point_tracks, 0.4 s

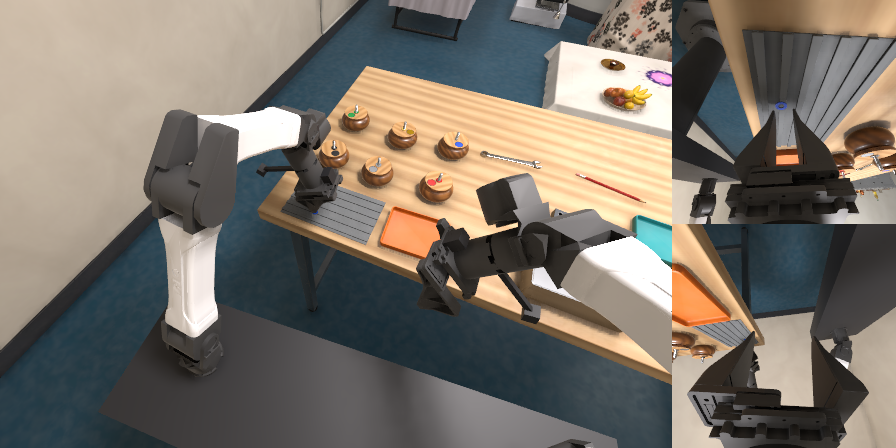R 168 114 544, -61 28 74, -49 59 -64, 75. L -55 -46 778, 36 60 72, 28 -80 53, 23. Camera 1495, 0 -56 -83
0: (497.8, 277.2, 0.455)
1: (437.1, 269.1, 0.574)
2: (421.4, 308.3, 0.513)
10: (291.4, 170.6, 0.692)
11: (315.8, 198.3, 0.790)
12: (310.5, 211.4, 0.767)

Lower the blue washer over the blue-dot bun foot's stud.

0: (497.8, 277.3, 0.455)
1: (437.1, 269.2, 0.574)
2: (421.4, 308.4, 0.513)
10: (291.7, 171.2, 0.694)
11: (316.0, 199.0, 0.791)
12: (310.6, 212.0, 0.768)
